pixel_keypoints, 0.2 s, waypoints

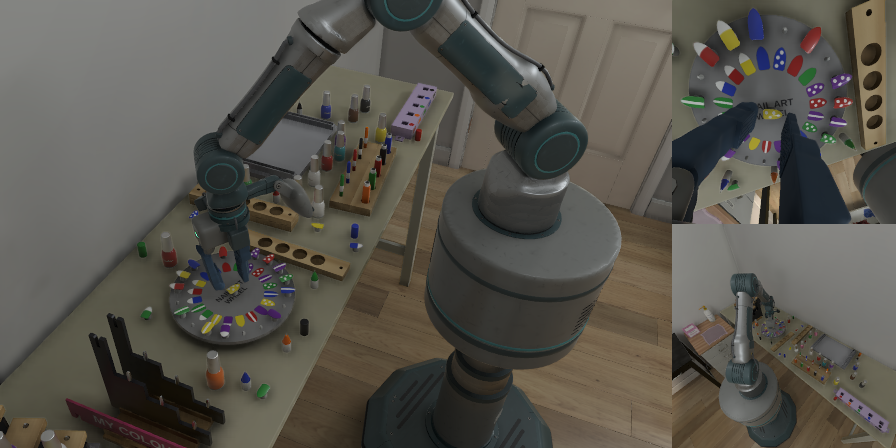R -177 91 1116, 3 75 66, 87 -34 35, 34. Base. Camera 1672, 5 -76 -64

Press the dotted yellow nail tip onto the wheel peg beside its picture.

R394503502391584502414562509
